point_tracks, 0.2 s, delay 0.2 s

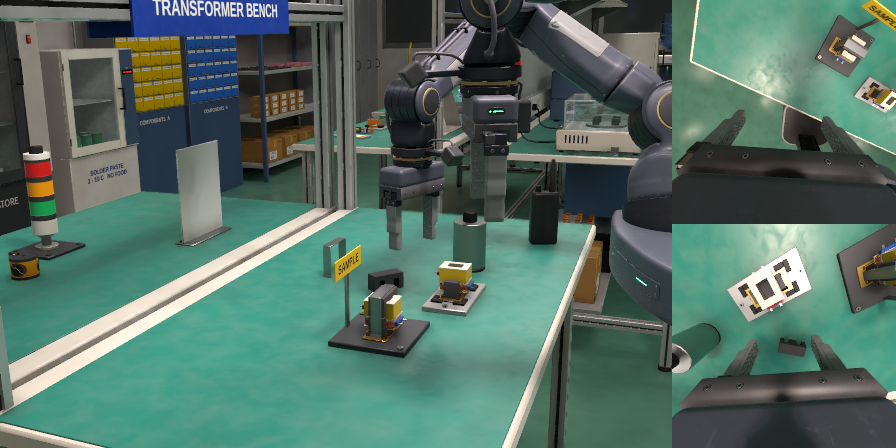R 127 21 1255, 3 97 24, -71 19 -68, 77. L 174 -29 880, 2 97 25, 4 -25 97, 110. Base. Camera 429, -2 -97 -24
0: (411.5, 164.1, 1.226)
1: (430.1, 230.1, 1.288)
2: (392.4, 241.9, 1.223)
10: (487.8, 93.1, 0.851)
11: (477.4, 186.6, 0.943)
12: (494.0, 210.7, 0.817)
base: (0.000, 0.000, 0.000)

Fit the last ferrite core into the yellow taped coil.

0: (386.0, 179.5, 1.257)
1: (410.1, 244.9, 1.308)
2: (362.1, 253.7, 1.263)
10: (487.9, 93.1, 0.851)
11: (477.5, 186.6, 0.943)
12: (494.0, 210.7, 0.817)
